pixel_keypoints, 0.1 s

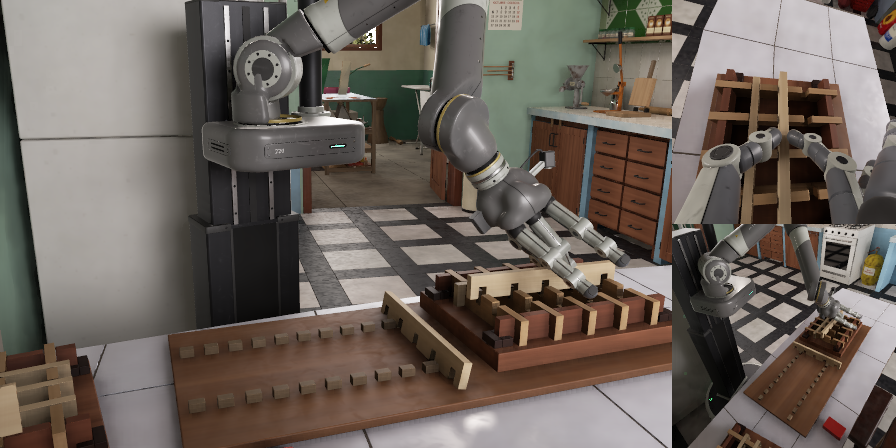R 340 63 957, 62 75 25, 25 11 -96, 5, tips 0 -15 175, 30 126 155, 0 13 177, -30 122 159. Base. Camera 415, 0 -97 -26

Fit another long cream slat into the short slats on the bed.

R677476496713561497721565502t500528485i500500500m500458474r500504496 B500500500
